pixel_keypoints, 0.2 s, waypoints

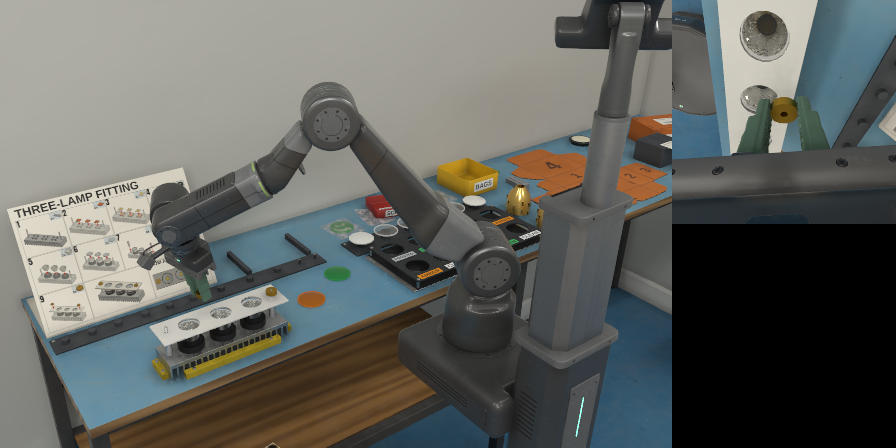R -286 144 1535, 15 79 59, -74 -30 60, 23. Base. Camera 975, -1 -89 -46

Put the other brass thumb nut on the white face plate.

R325549470346620472336610470 B500500500
